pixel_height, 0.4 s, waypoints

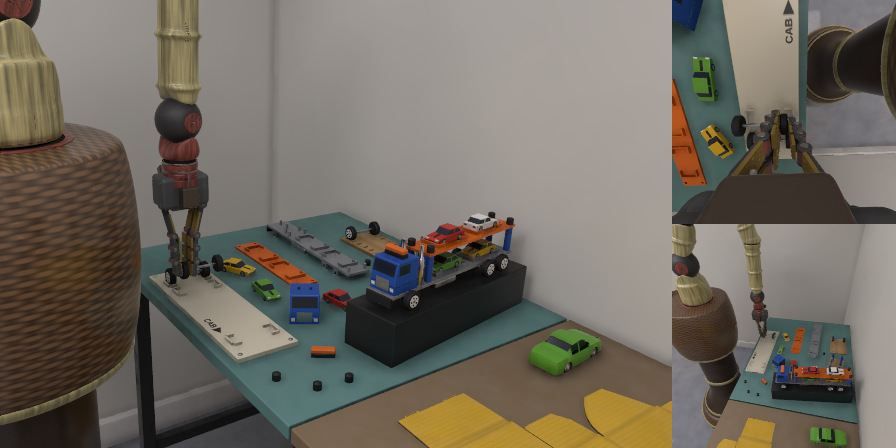R -268 505 1181, 0 100 0, -81 0 -59, 11. Base. Camera 573, 1 33 94, 100 -4 0

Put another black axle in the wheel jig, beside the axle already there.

R178272051500500500489 B500500500
